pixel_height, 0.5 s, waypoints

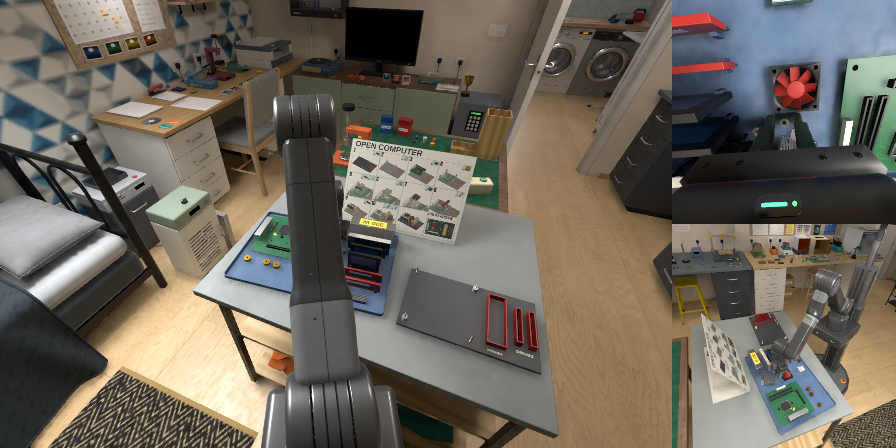R -14 724 709, 0 100 0, -96 0 28, 26. Base. Camera 744, 0 65 76, 100 0 0

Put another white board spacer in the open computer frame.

R331249019500500500474 B500500500
